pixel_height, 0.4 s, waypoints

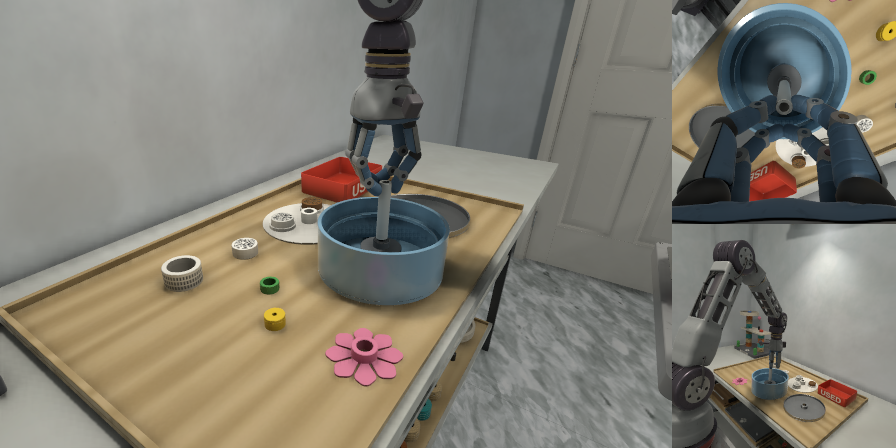R 70 206 571, 1 100 0, -94 1 -33, 11, tips 19 -13 147, 18 14 147, -18 4 144, -18 -7 144. Base. Camera 362, 1 44 90, 100 -1 0

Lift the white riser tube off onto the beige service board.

R372182156499394501489t500513494i500481491m500489494r500511494 B500500500
